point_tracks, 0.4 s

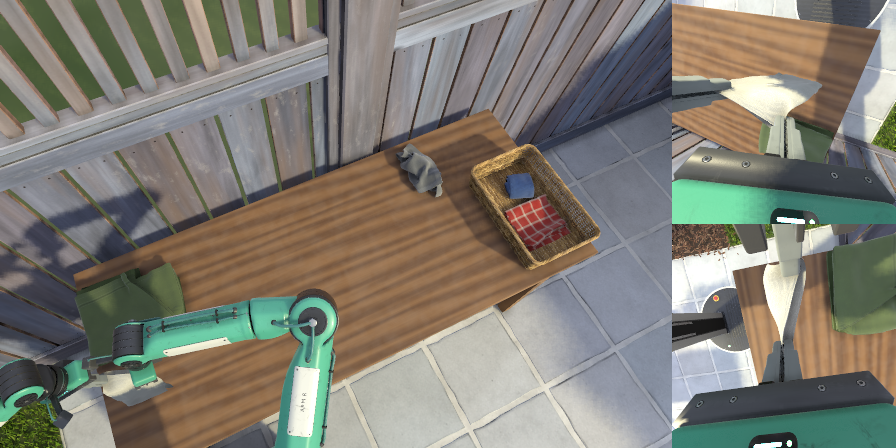R -457 350 1124, -21 51 83, -43 -81 39, 3. L -557 370 1113, 30 28 91, -85 52 12, 2. Base. Camera 2326, 1 -43 -90
0: (136.8, 355.7, 1.024)
1: (145.0, 374.3, 1.119)
2: (142.4, 365.3, 1.128)
10: (56.4, 380.9, 1.004)
11: (95.5, 381.9, 1.114)
12: (102.8, 377.5, 1.111)
base: (0.000, 0.000, 0.000)

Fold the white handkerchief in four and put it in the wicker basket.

0: (137.8, 355.3, 1.025)
1: (146.0, 374.5, 1.119)
2: (143.1, 364.7, 1.129)
10: (56.7, 380.7, 1.003)
11: (95.5, 381.8, 1.114)
12: (102.9, 377.3, 1.112)
base: (0.000, -0.037, 0.000)
